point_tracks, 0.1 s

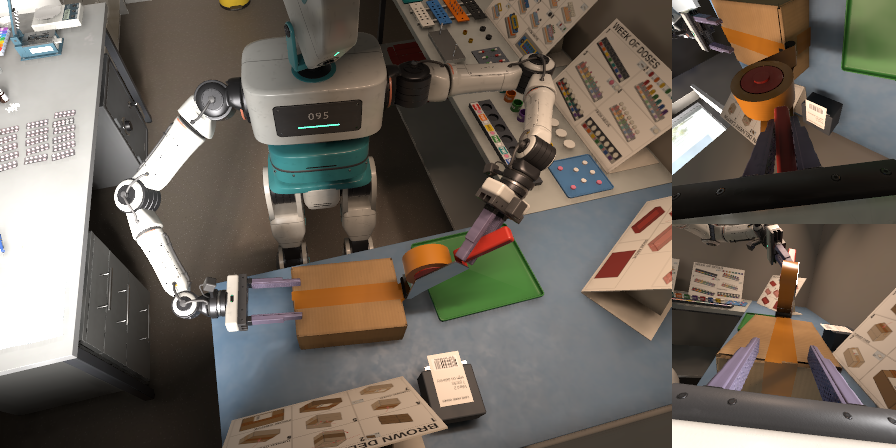R -96 183 1036, 99 -4 12, 10 84 -54, 76. L 287 70 930, -52 84 15, 71 32 63, 22. Base. Camera 1086, -1 -54 -84
0: (245.6, 300.7, 1.022)
1: (294.6, 279.9, 1.062)
2: (296.5, 316.4, 1.010)
10: (496.9, 208.6, 0.912)
11: (470.4, 257.6, 0.943)
12: (460.7, 252.4, 0.916)
base: (0.000, 0.000, 0.000)

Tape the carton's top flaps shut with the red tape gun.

0: (245.9, 302.1, 1.031)
1: (294.4, 282.4, 1.076)
2: (296.2, 318.7, 1.024)
10: (495.6, 213.3, 0.926)
11: (466.9, 260.1, 0.949)
12: (462.4, 257.7, 0.936)
